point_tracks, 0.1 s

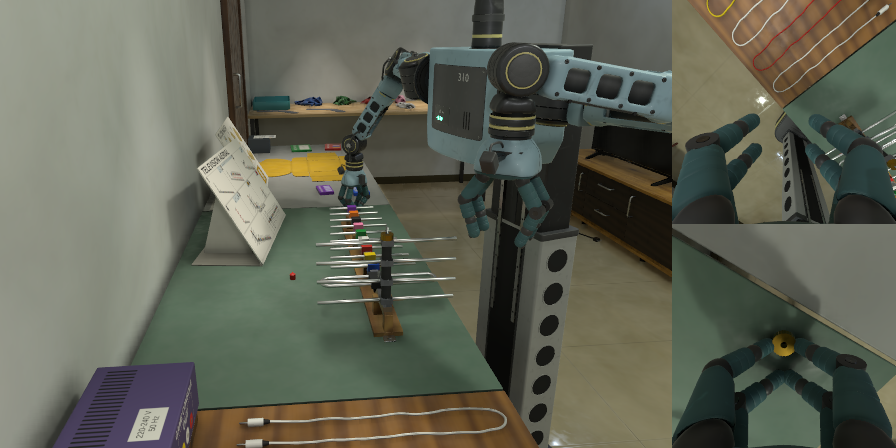R 63 -59 1893, 1 94 34, 82 -20 53, 17, tips 19 -17 130, 19 17 130, -19 6 127, -19 -6 127. L 236 8 785, 1 95 33, -82 -18 54, 50, tips 19 33 131, 19 -33 131, -19 -33 131, -19 33 131. Base. Camera 579, -1 -94 -33
0: (353.3, 172.0, 1.852)
1: (348.8, 206.9, 1.884)
2: (357.6, 204.9, 1.903)
3: (0.019, -0.017, 0.130)
4: (0.019, 0.017, 0.130)
5: (-0.019, 0.006, 0.127)
6: (-0.019, -0.006, 0.127)
10: (508.7, 145.1, 0.746)
11: (477.2, 224.1, 0.804)
12: (525.5, 233.2, 0.766)
13: (0.019, 0.033, 0.131)
14: (0.019, -0.033, 0.131)
15: (-0.019, -0.033, 0.131)
16: (-0.019, 0.033, 0.131)
base: (0.000, 0.000, 0.000)

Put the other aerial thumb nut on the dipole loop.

0: (352.7, 167.9, 1.845)
1: (350.0, 202.7, 1.879)
2: (355.2, 201.5, 1.892)
3: (0.019, -0.002, 0.124)
4: (0.019, -0.007, 0.120)
5: (-0.019, -0.006, 0.121)
6: (-0.019, 0.006, 0.121)
10: (508.0, 144.7, 0.747)
11: (476.7, 223.6, 0.805)
12: (524.7, 232.7, 0.767)
